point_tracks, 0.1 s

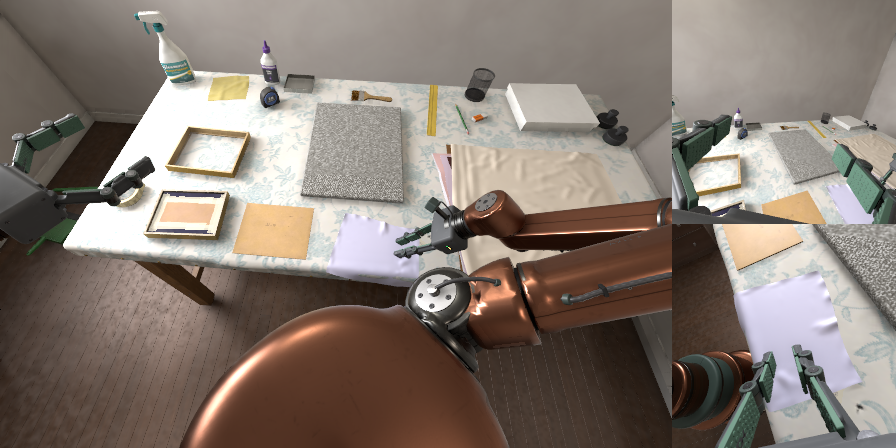R 184 62 807, -54 32 78, 24 -83 50, 28. L -353 -132 468, 47 -68 56, 86 48 -13, 138. Camera 796, 0 -50 -86
0: (437.8, 233.1, 0.714)
1: (401.0, 253.5, 0.795)
2: (403.2, 238.2, 0.819)
10: (35.1, 186.4, 0.401)
11: (152.1, 162.8, 0.458)
12: (76.4, 118.5, 0.479)

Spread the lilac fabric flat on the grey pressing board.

0: (438.3, 232.6, 0.710)
1: (401.3, 253.2, 0.791)
2: (403.5, 237.8, 0.816)
10: (31.8, 184.7, 0.397)
11: (150.3, 161.1, 0.453)
12: (74.0, 116.4, 0.474)
